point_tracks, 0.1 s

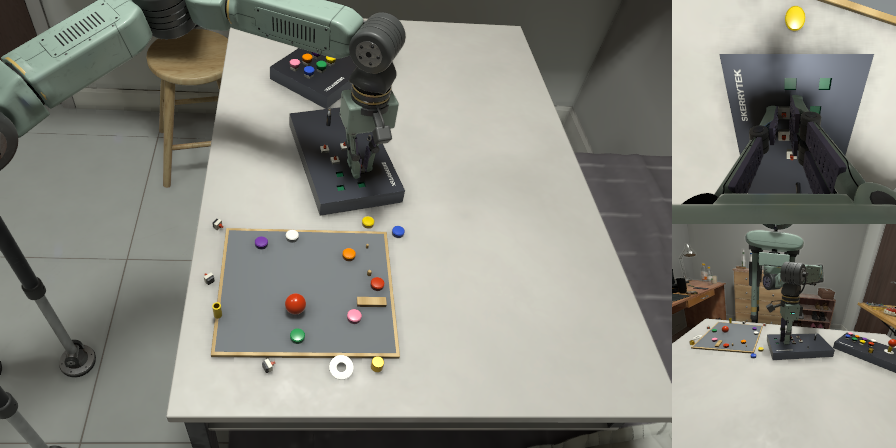R 46 -112 1064, -7 65 76, -96 16 -22, 13. Camera 789, 7 -65 -76
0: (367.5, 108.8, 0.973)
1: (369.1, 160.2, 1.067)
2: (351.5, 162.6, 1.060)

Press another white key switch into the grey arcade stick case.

0: (367.2, 111.2, 0.976)
1: (367.3, 162.4, 1.071)
2: (352.8, 164.4, 1.065)
